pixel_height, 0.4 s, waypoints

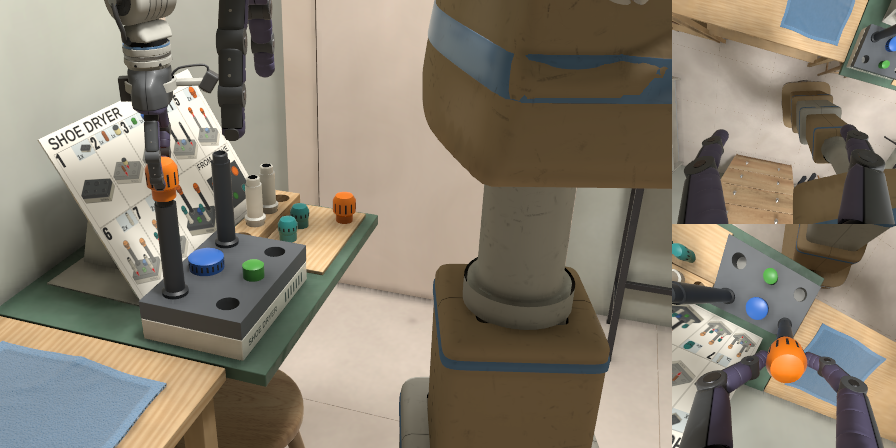R -240 403 954, 0 100 0, 7 0 -100, 36, tips 0 -24 144, 0 28 146. L -65 164 551, 0 100 0, 6 0 100, 126, tips 0 75 146, 0 -74 147. Base. Camera 666, 0 45 89, 100 1 0

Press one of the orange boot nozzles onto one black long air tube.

R161175257500500500485t500543473i500438450 L249085502500500500500 B500500500
